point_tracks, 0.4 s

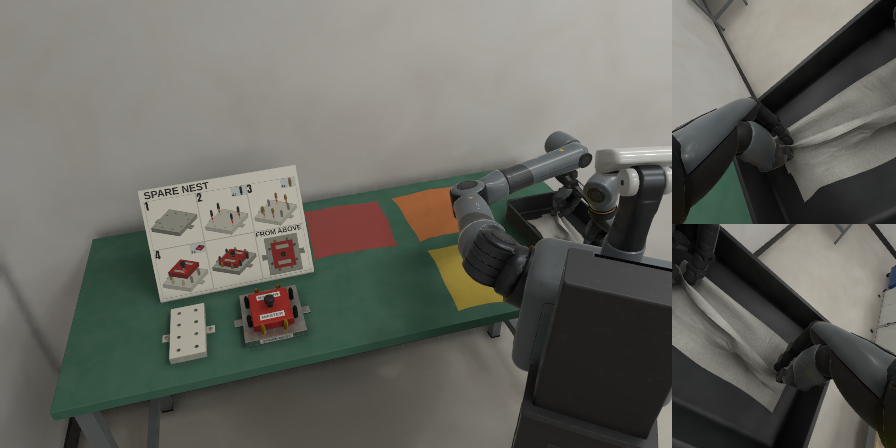R 683 75 1435, -33 82 47, 92 16 36, 0, tips 14 40 124, 24 52 125, 6 45 63, -14 43 56. L 669 -34 1592, -33 82 47, -92 -15 -37, 0, tips 16 -38 123, 24 -53 124, 6 -45 64, -14 -43 57. Base. Camera 1778, -6 -82 -58
0: (611.2, 214.2, 1.378)
1: (583.1, 250.1, 1.431)
2: (588.6, 251.1, 1.438)
3: (0.014, 0.040, 0.124)
4: (0.024, 0.052, 0.125)
5: (0.006, 0.045, 0.063)
6: (-0.014, 0.043, 0.056)
10: (577.7, 177.6, 1.536)
11: (553.6, 211.3, 1.588)
12: (558.6, 212.3, 1.596)
13: (0.016, -0.038, 0.123)
14: (0.024, -0.053, 0.124)
15: (0.006, -0.045, 0.064)
16: (-0.014, -0.043, 0.057)
base: (0.000, 0.000, 0.000)

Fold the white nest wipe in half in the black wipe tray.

0: (608.2, 215.3, 1.377)
1: (581.7, 251.5, 1.433)
2: (587.4, 252.2, 1.440)
3: (0.018, 0.053, 0.120)
4: (0.023, 0.041, 0.120)
5: (0.006, 0.044, 0.064)
6: (-0.013, 0.043, 0.056)
10: (575.9, 178.1, 1.535)
11: (553.2, 212.1, 1.589)
12: (558.4, 212.9, 1.596)
13: (0.018, -0.046, 0.120)
14: (0.023, -0.046, 0.121)
16: (-0.013, -0.043, 0.057)
